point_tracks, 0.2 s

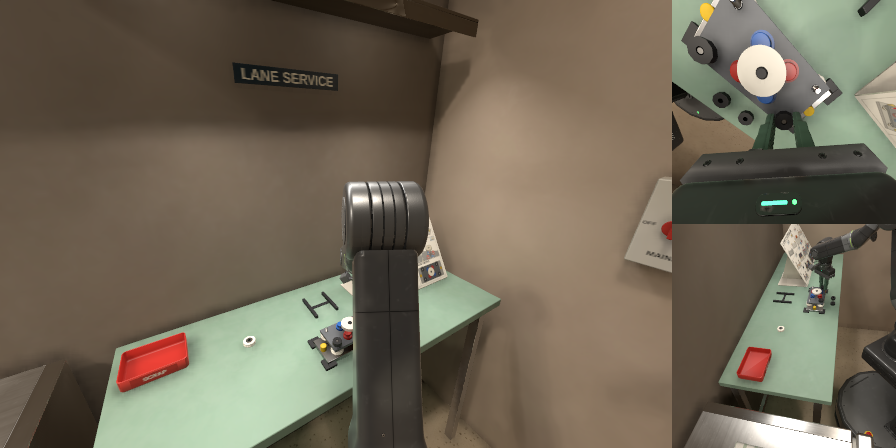R 109 295 773, 0 94 35, 16 -35 92, 25. Base. Camera 606, 0 -94 -35
0: (374.1, 288.1, 0.730)
1: (371.6, 327.7, 0.752)
2: (372.1, 317.2, 0.793)
base: (0.000, 0.000, 0.000)

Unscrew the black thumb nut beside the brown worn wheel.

0: (374.4, 288.1, 0.730)
1: (373.6, 324.6, 0.764)
2: (370.4, 320.0, 0.781)
